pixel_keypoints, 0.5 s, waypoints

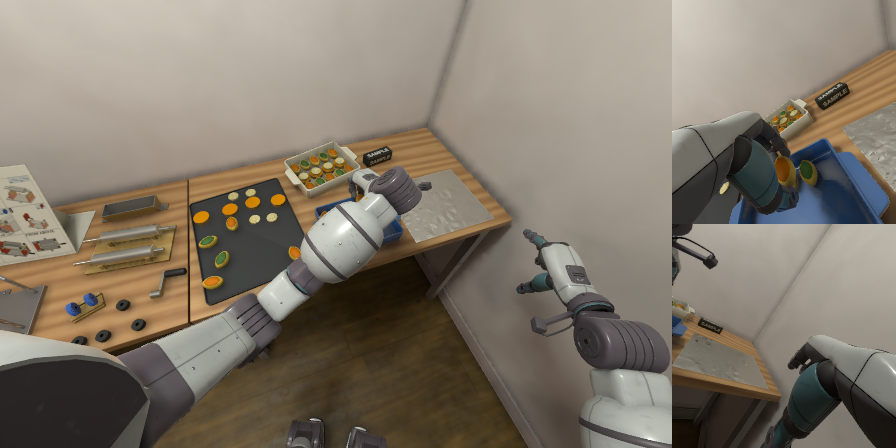R 480 94 657, 10 6 99, 14 -99 4, 86, tips 21 -14 152, 22 130 153, 9 54 93. L 85 -72 823, -8 46 88, 44 81 -38, 48, tips 22 -23 153, 34 -91 154, 9 -91 154. Base. Head 9 53. Camera 1519, 0 -60 -80

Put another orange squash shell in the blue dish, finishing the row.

R724561500686587500690521501t500500500i500500500m500500500 L550427539545470540539451532t499494499i500502499m500502499 B500500500
